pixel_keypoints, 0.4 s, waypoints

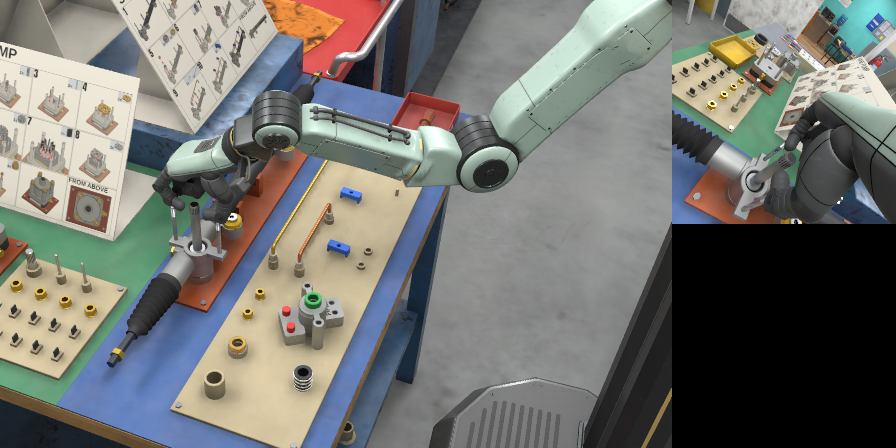R -234 -18 1455, -12 70 70, -93 -33 17, 17, tips 22 30 129, 23 81 130, 8 52 81, -13 49 72. Camera 2034, 5 -73 -68

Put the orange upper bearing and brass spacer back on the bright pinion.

R359378482371469482344454484t501492499i499505500m500500508r500499507
